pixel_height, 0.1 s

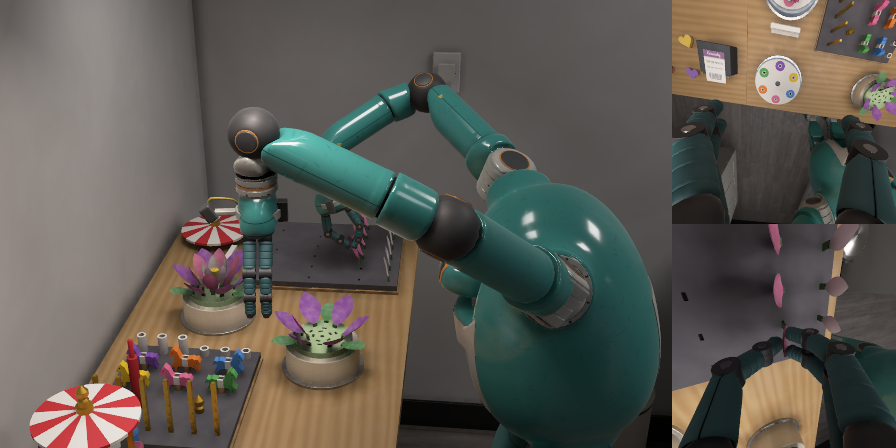R 16 1053 2012, 35 94 -3, 93 -35 -11, 1, tips 0 -9 145, 12 9 146, -12 9 146. L -121 708 1228, 0 100 -1, 2 1 100, 126, tips 0 75 145, 12 -74 147, -12 -74 147. Base. Camera 1148, -1 45 89, 100 2 0

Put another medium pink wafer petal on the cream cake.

R349229128500499500499t500503499i500496498m500496498 L262281440 B500500500
